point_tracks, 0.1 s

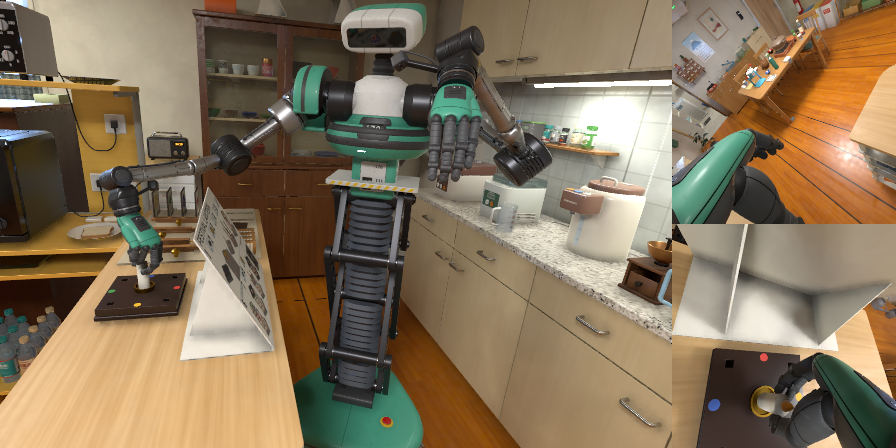R -488 104 946, -35 86 36, 87 44 -20, 22, tips 15 28 124, 24 66 126, 6 63 125, -10 41 57, -22 41 52. L 167 -94 627, -6 95 32, 23 -30 93, 96, tips 15 12 123, 21 -106 124, 4 -106 125, -13 -107 122, -28 -104 102. Base. Camera 1367, 6 -95 -32
0: (149.1, 223.3, 0.902)
1: (134.4, 260.6, 0.950)
2: (147.2, 268.2, 0.942)
3: (0.015, 0.028, 0.124)
4: (0.024, 0.066, 0.126)
5: (0.006, 0.063, 0.125)
6: (-0.010, 0.041, 0.057)
7: (-0.022, 0.041, 0.052)
10: (446.2, 90.1, 0.589)
11: (434.7, 161.3, 0.681)
12: (435.8, 172.3, 0.573)
13: (0.015, 0.012, 0.123)
14: (0.021, -0.106, 0.124)
15: (0.004, -0.106, 0.125)
16: (-0.013, -0.107, 0.122)
17: (-0.028, -0.104, 0.102)
base: (0.000, 0.000, 0.000)

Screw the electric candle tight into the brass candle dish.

0: (142.1, 225.7, 0.886)
1: (139.1, 261.4, 0.953)
2: (142.4, 268.0, 0.938)
3: (0.017, 0.035, 0.122)
4: (0.023, 0.062, 0.125)
5: (0.006, 0.060, 0.124)
6: (-0.010, 0.043, 0.056)
7: (-0.021, 0.041, 0.052)
10: (446.3, 90.2, 0.589)
11: (434.8, 161.5, 0.680)
12: (436.0, 172.5, 0.573)
base: (0.000, 0.000, 0.001)
